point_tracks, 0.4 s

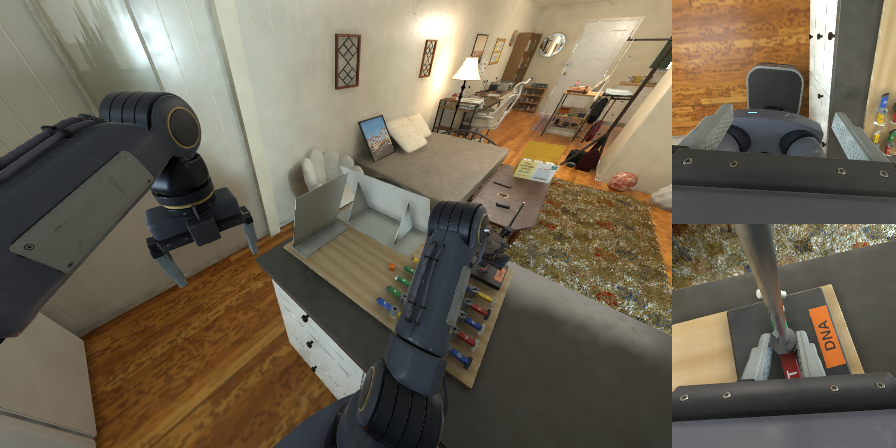R 568 138 840, 51 36 78, 61 49 -62, 26. L -203 65 390, 0 78 62, 80 -37 47, 110. Base. Camera 700, 0 -78 -62
0: (487.3, 251.6, 0.746)
1: (480.3, 256.2, 0.854)
2: (493.1, 263.6, 0.826)
10: (190.9, 202.6, 0.316)
11: (254.6, 244.8, 0.421)
12: (176.2, 278.9, 0.359)
base: (0.000, 0.000, 0.000)

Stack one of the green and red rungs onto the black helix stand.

0: (487.0, 251.8, 0.748)
1: (477.7, 255.1, 0.861)
2: (495.4, 265.3, 0.821)
